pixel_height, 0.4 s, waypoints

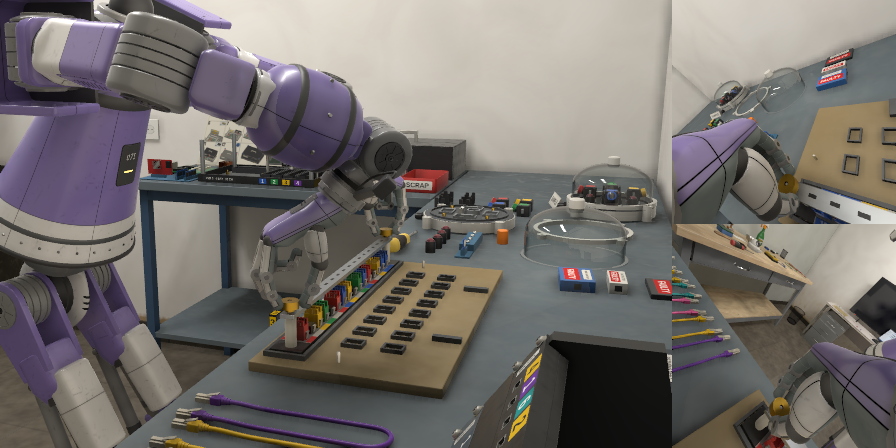R -59 295 922, -5 100 -1, -99 -5 -10, 20, tips 15 28 124, 24 63 125, 7 64 125, -10 40 66. L 92 295 1344, 6 100 2, -90 6 -43, 20, tips 14 -27 124, 24 -62 126, 7 -62 126, -10 -40 66. Base. Camera 384, 0 21 98, 100 0 0

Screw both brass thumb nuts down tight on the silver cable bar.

R289297088500593500481t502518495i498493497m499492497r500500497 L384227087501593501481t502480495i498509497m499509495r500500497 B500500500
